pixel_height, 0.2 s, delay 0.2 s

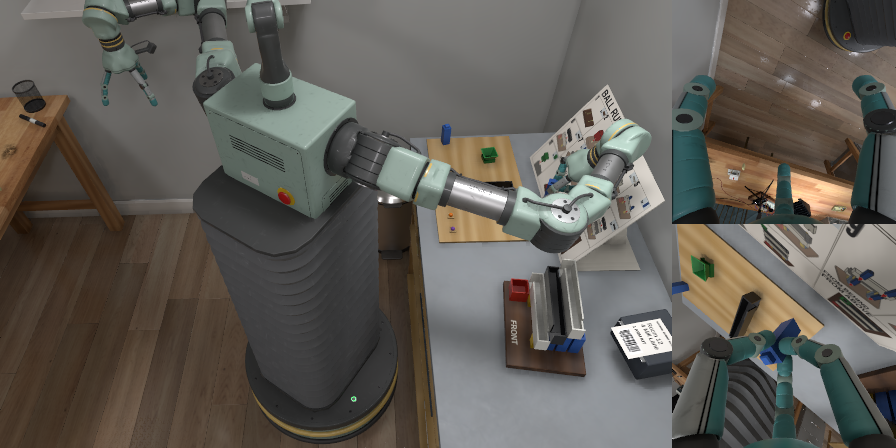R 490 1006 931, -27 90 33, -2 34 -94, 11, tips 0 -19 145, 2 1 144, -15 10 146. L -641 890 1268, 0 100 0, 81 0 -58, 142, tips 0 82 147, 71 -41 147, -71 -41 147. Base. Camera 1170, -5 77 64, 100 7 0

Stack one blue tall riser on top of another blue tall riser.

R580211192497486501489t500511495i492496495m513487491 L133092280
